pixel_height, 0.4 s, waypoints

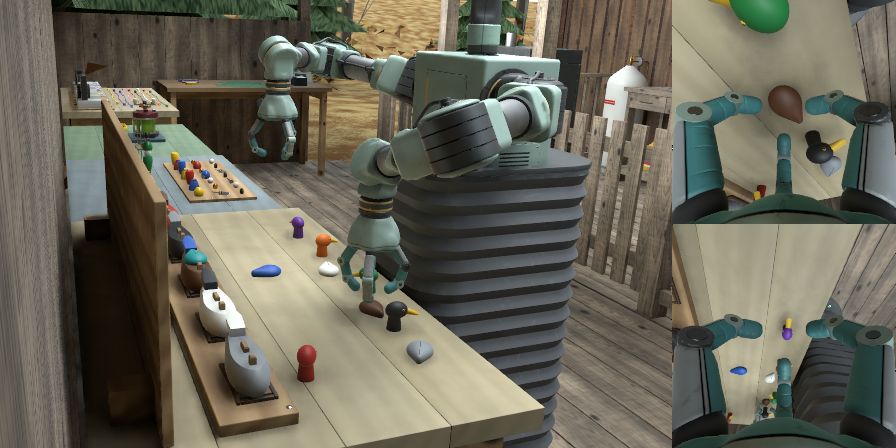R -131 323 1683, 1 100 -1, 100 -1 5, 54, tips 0 -34 135, 30 17 136, -30 18 137. L 81 473 1176, 0 100 0, 94 0 35, 52, tips 0 34 135, 30 -18 136, -30 -17 136. Base. Camera 507, 1 28 96, 100 -4 0

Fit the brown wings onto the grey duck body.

R277155184500500500501t500500500i500501500m500500500 L369310000500499500501t500500500i500500500m500500500 B500500500
